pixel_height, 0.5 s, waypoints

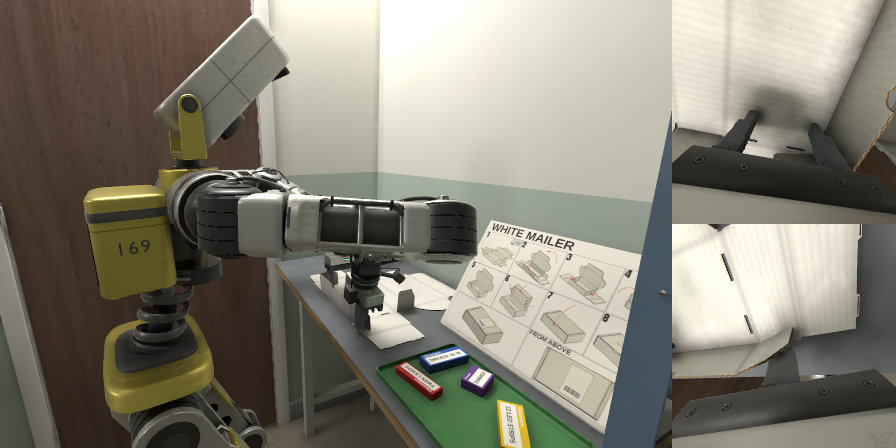R 54 427 744, -8 98 19, 39 21 -90, 0. L 19 440 980, 0 100 0, -91 0 -41, 72. Base. Camera 455, 0 23 97, 100 1 0

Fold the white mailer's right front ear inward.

R367311028 L342291003500500500499 B500500500
